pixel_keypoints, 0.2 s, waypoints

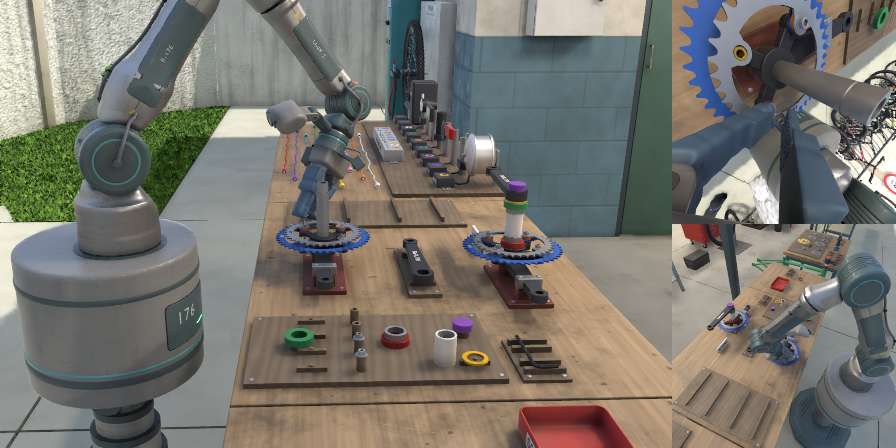R -67 -23 1401, -37 91 -21, -48 -38 -79, 14. Base. Camera 513, 0 -95 -32

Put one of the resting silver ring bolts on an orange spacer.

R488402500469487499462478502 B500500500
